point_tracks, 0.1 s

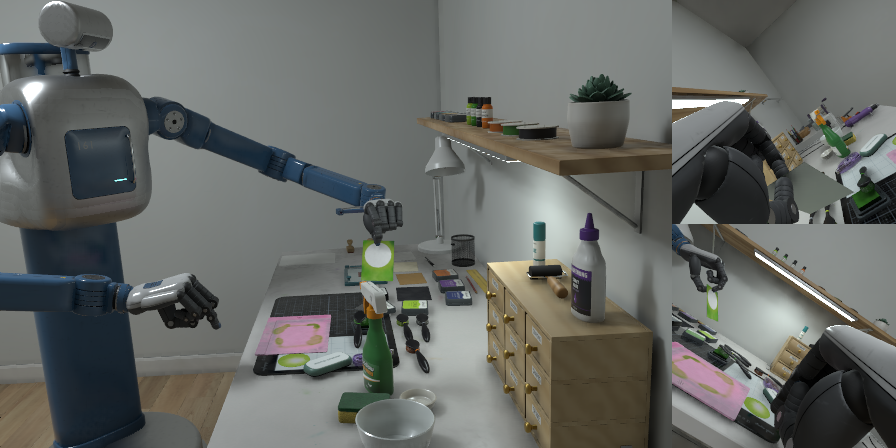R -286 233 1429, 69 68 23, 71 -69 -12, 0, tips 30 63 114, 25 68 177, 8 62 105, -14 57 94, -32 55 85. L 123 63 1733, 10 85 -52, -1 53 85, 0, tips 24 -56 154, 27 -73 156, 10 -64 89, -15 -60 79, -31 -60 72. Camera 1367, -6 -98 -20
0: (172.9, 289.4, 1.401)
1: (209.0, 326.0, 1.430)
2: (214.9, 320.3, 1.428)
3: (0.030, 0.063, 0.114)
4: (0.025, 0.068, 0.177)
5: (0.008, 0.062, 0.105)
6: (-0.014, 0.057, 0.094)
7: (-0.032, 0.055, 0.085)
10: (372.9, 209.8, 1.796)
11: (378.5, 247.0, 1.742)
12: (378.9, 243.5, 1.725)
13: (0.024, -0.056, 0.154)
14: (0.027, -0.073, 0.156)
15: (0.010, -0.064, 0.089)
16: (-0.015, -0.060, 0.079)
17: (-0.031, -0.060, 0.072)

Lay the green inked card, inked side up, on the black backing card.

0: (172.9, 289.5, 1.401)
1: (209.0, 326.1, 1.430)
2: (214.9, 320.3, 1.428)
4: (0.024, 0.068, 0.177)
10: (384.7, 209.4, 1.831)
11: (390.2, 246.6, 1.780)
12: (390.8, 243.3, 1.763)
13: (0.025, -0.060, 0.152)
14: (0.028, -0.068, 0.154)
15: (0.009, -0.063, 0.089)
16: (-0.015, -0.061, 0.079)
